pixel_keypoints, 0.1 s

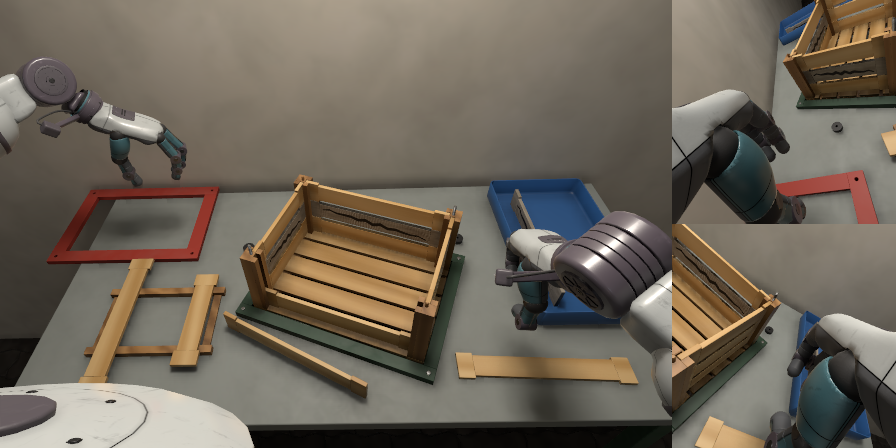R 282 113 672, 3 70 71, 14 -71 69, 30, tips 24 23 135, 24 93 136, 8 54 93. L -388 -108 921, 4 71 71, -95 25 -20, 60, tips 22 -18 154, 30 -98 155, 6 -98 155. Base. Camera 764, -3 -71 -71

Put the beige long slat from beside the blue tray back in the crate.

R734552512711647508703603513t500500500i499500500m500500500 L300352501299432500341418501t500500500i500500500 B500500500
